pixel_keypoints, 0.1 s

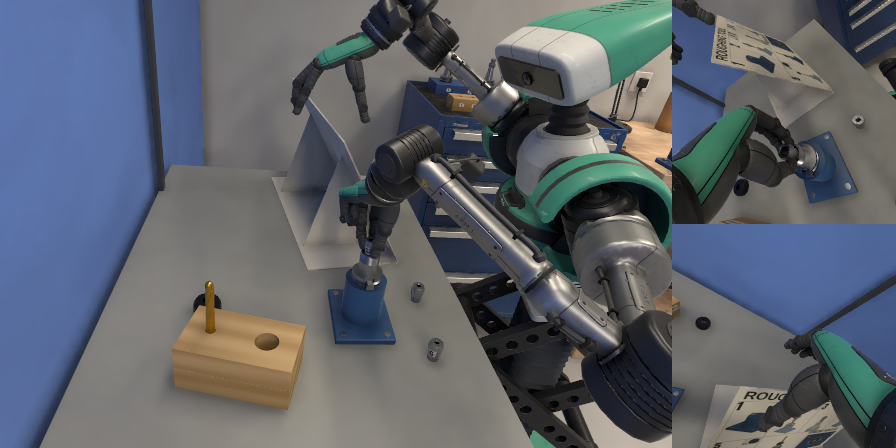R -8 -193 819, -11 86 50, -99 -14 2, 96, tips 15 -12 123, 21 106 124, 4 106 125, -13 107 122, -28 104 102. L 55 32 744, -10 86 50, 25 51 -83, 14, tips 16 -31 124, 24 -61 125, 6 -59 125, -10 -43 55, -22 -42 50. Base. Camera 1392, 11 -86 -50

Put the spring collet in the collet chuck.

R502222500 L545424499536534507531523492t500493498i499504499m500503499r500500500l500500500
